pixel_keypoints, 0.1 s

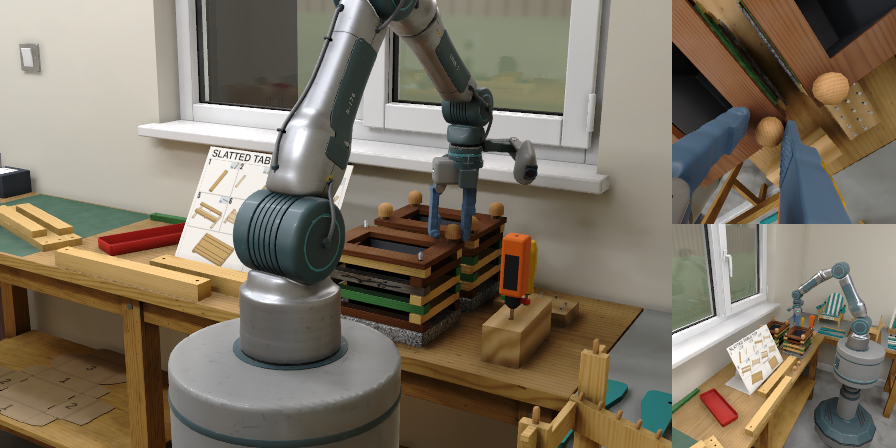R 244 18 1683, -1 97 26, 100 0 5, 43. Base. Camera 647, 0 -96 -27

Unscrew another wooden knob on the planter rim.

R625423497606512502640514492
